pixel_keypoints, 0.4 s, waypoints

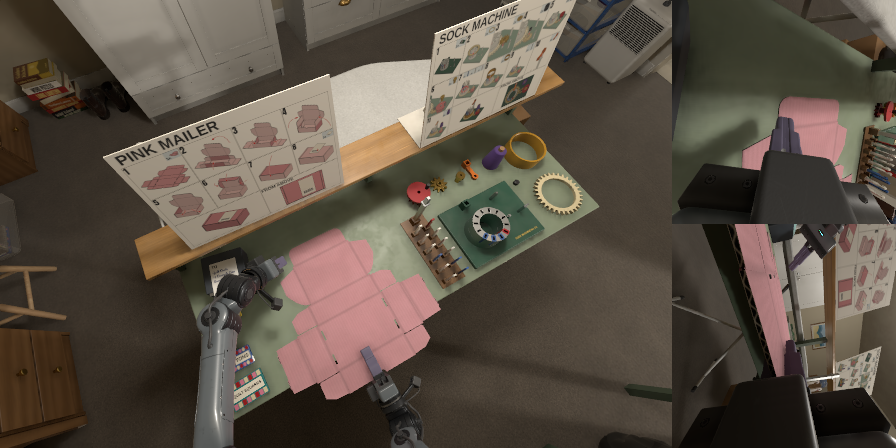R 85 363 869, -46 -82 33, 0 -37 -93, 7. L -163 113 910, 34 -21 92, 78 -48 -40, 0. Base. Head 0 68. Camera 943, 0 -37 -93

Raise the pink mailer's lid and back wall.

R552754491529689477530690485 L421577500448552498441558502 B500500500 E500500
